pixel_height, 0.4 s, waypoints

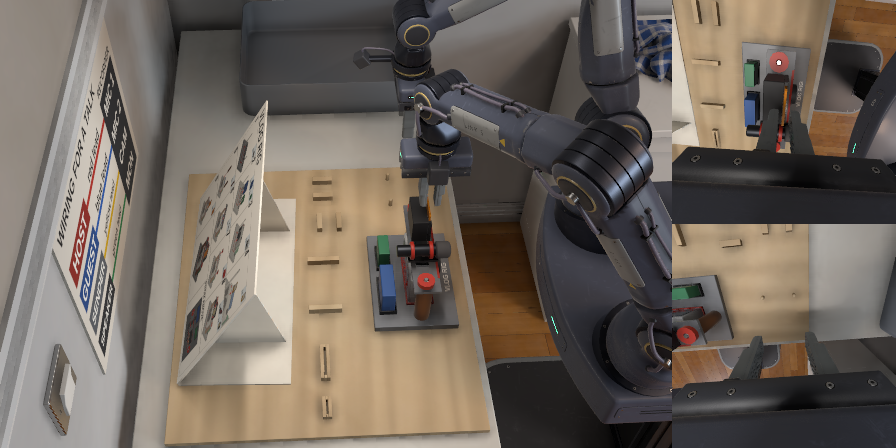R 133 1065 1150, 1 100 0, -5 0 100, 50. L 161 1045 938, 0 100 0, 100 0 5, 13. Base. Camera 1263, 0 77 64, 100 0 0

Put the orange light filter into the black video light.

R405120198 L448215257500500500540 B500500500
